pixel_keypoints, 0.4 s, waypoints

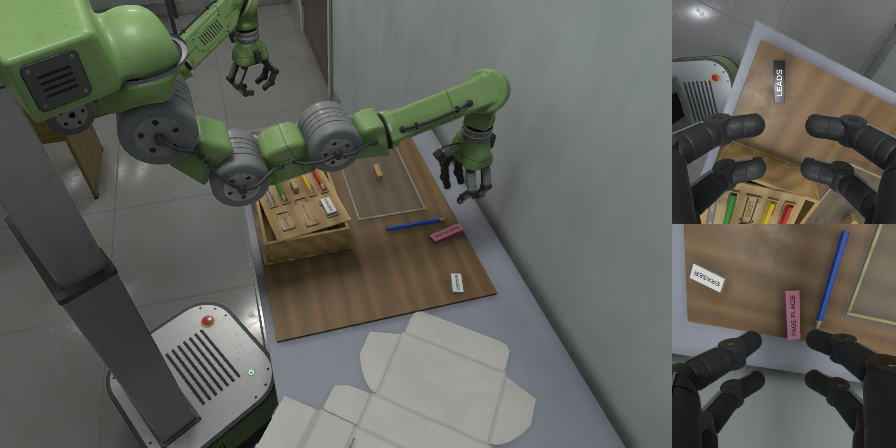R 278 -78 1112, 0 67 75, -44 -67 60, 33, tips 18 -24 147, 18 25 146, -18 25 146, -18 -24 146. L -222 -367 1371, 0 66 75, 79 -46 40, 27, tips 19 22 131, 18 -21 131, -18 -21 131, -18 21 131. Base. Camera 964, 0 -67 -74

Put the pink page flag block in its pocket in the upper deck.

R634383500629456502617436499t500500500i500500500m500500500r500501500 L413239500t500500500i500500500m500500500r500500500 B499496514
